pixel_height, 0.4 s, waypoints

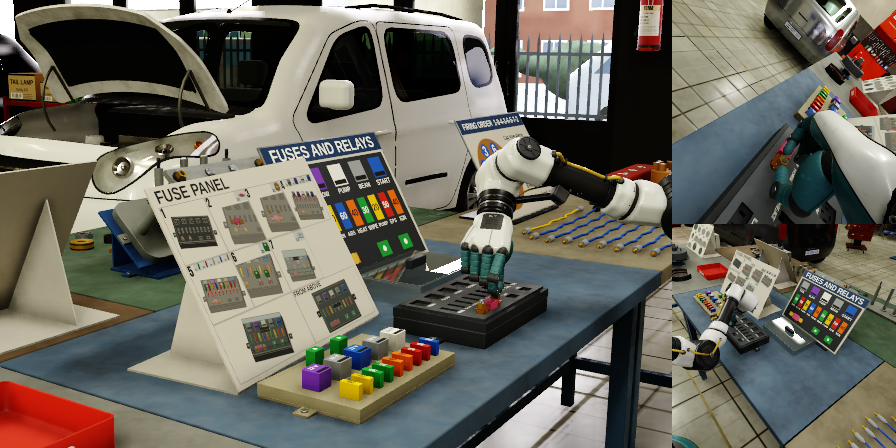R 259 397 1438, -4 99 -13, -30 -14 -94, 7, tips 18 31 106, 18 62 108, 7 43 74, -10 40 66, -22 39 60. Base. Camera 457, 0 19 98, 100 -1 0

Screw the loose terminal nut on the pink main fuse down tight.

R494299056499444500501t500500500i500500500m500500500r500500500l501500500 B500500500
